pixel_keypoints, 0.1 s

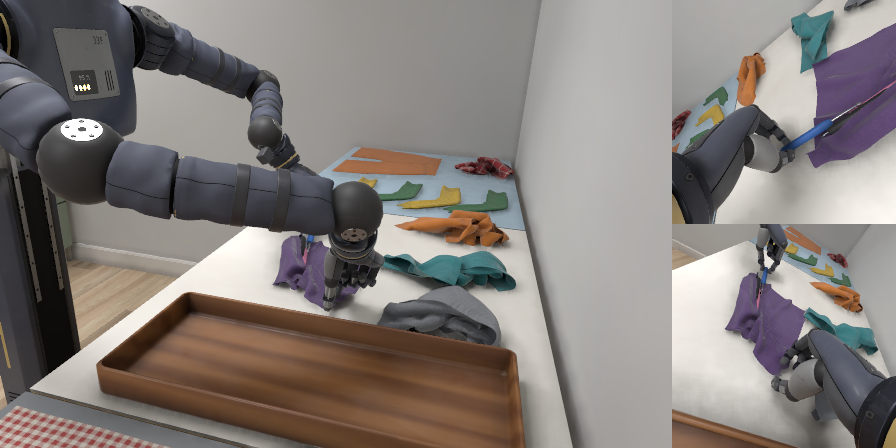R -4 115 785, -24 87 42, 34 -33 88, 13, tips 15 27 125, 15 67 126, 6 44 71, -10 41 63, -21 39 59. L -50 1 1093, -2 94 34, -100 -3 5, 2, tips 15 -34 125, 16 -57 126, 6 -45 62, -10 -42 56, -22 -42 51. Base. Camera 401, 4 -94 -34

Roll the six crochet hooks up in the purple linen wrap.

R512491494492598496499587490t500501500i500498500m500500502r500500501l500500500 L477420500473499500479499500t501484495i503516494m500500500r500500500l501501501 B500500500
